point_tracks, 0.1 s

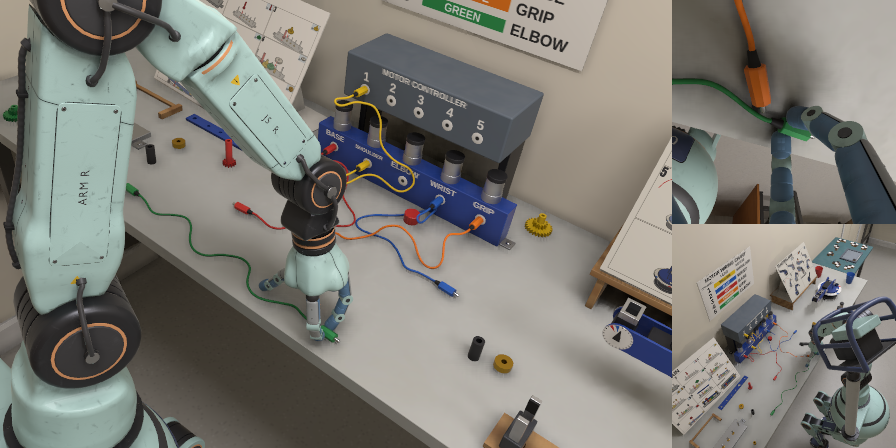R -21 152 934, 5 83 55, 78 31 -55, 80, tips 0 -117 122, 12 4 149, -13 4 149. Base. Camera 729, 8 -77 -64
0: (315.0, 260.1, 0.868)
1: (296.2, 310.8, 0.961)
2: (346.8, 337.5, 0.906)
3: (0.000, -0.117, 0.122)
4: (0.012, 0.004, 0.149)
5: (-0.013, 0.004, 0.149)
base: (0.000, 0.000, 0.000)

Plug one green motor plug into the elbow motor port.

0: (314.8, 260.9, 0.869)
1: (299.4, 313.4, 0.958)
2: (342.3, 336.1, 0.912)
3: (0.000, -0.117, 0.123)
4: (-0.004, 0.001, 0.141)
5: (0.007, 0.002, 0.140)
